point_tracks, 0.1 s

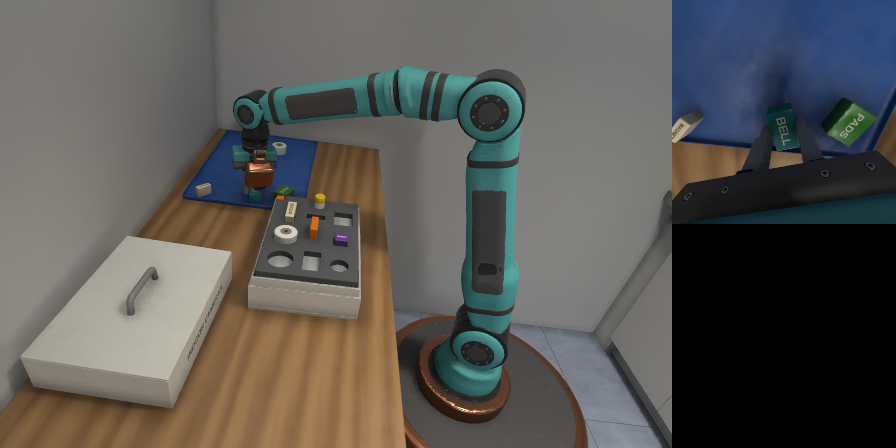R -227 -97 1158, -12 82 56, 95 -7 31, 32. Base. Camera 1442, 12 -82 -55
0: (253.5, 147.6, 1.091)
1: (243.3, 188.1, 1.150)
2: (262.3, 187.3, 1.166)
base: (0.000, 0.000, 0.000)

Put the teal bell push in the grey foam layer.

0: (253.3, 142.1, 1.082)
1: (244.1, 183.1, 1.142)
2: (261.1, 182.4, 1.156)
